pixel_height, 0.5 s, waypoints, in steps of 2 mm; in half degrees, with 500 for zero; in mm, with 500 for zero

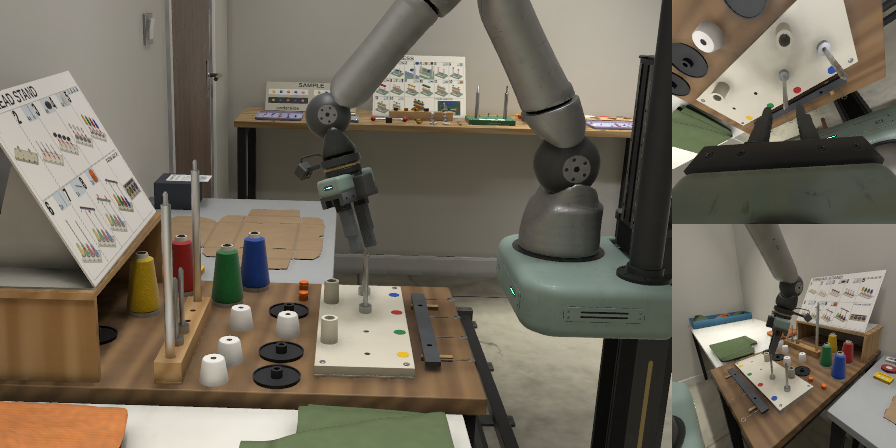R 56 409 1365, 29 94 -18, 54 0 84, 34. Camera 1353, 1 27 96, 100 -2 0

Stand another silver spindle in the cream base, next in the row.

R313205507505429520495
